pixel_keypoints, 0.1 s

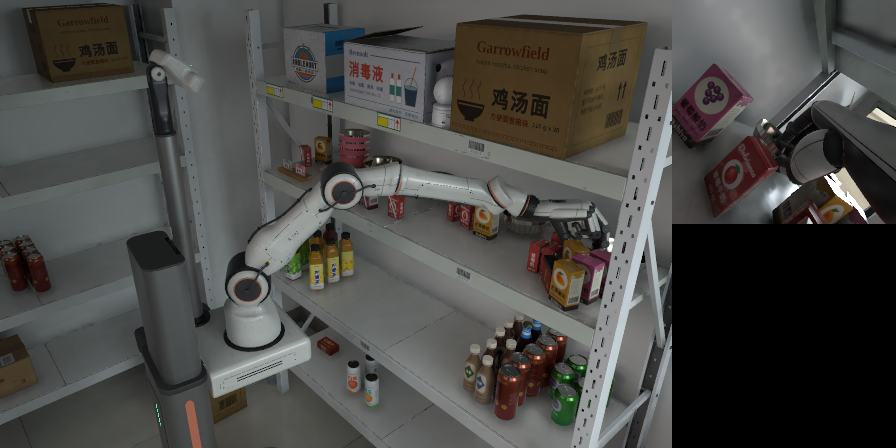R 676 65 1461, 55 83 11, 81 -50 -32, 1, tips 21 54 176, 34 76 178, 9 76 178, -14 61 79, -31 60 72. Camera 768, -3 -90 -43

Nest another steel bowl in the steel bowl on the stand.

R731472496752530495757526497t501511497i499496499m500493497r500500500l501500500
